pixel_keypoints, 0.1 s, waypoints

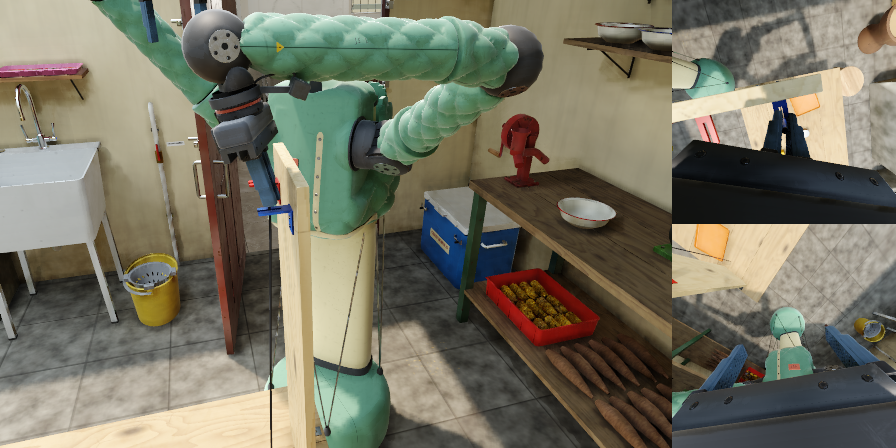R -308 -362 934, 0 89 46, -92 -18 34, 110. L -95 -41 693, 26 87 41, -14 46 -88, 7. Camera 1706, 0 -89 -46

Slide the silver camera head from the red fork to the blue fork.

R332128500369223500315218500 L408343504433467507437457501
